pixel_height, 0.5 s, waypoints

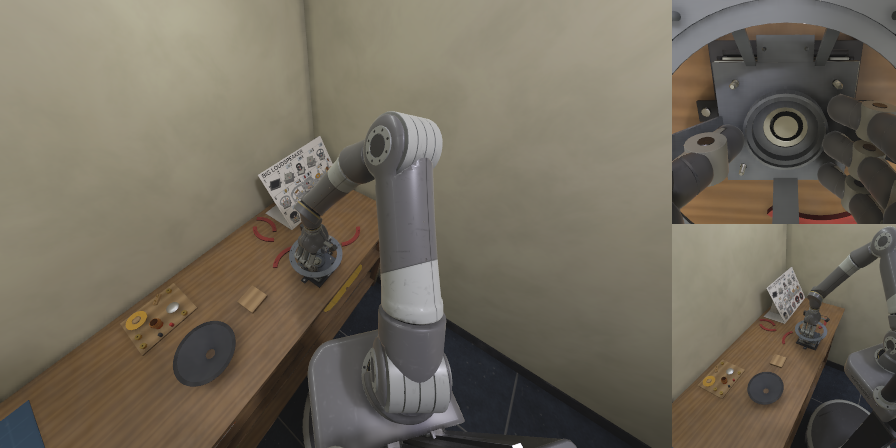R -80 788 510, 0 100 0, -65 0 -76, 61, tips 0 -43 175, 30 41 178, 0 41 178, -30 40 178. Base. Camera 864, 0 75 66, 100 0 0

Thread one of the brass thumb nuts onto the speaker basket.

R314245150500500500499t500500500i500501500m500500500r500501500 B500500500
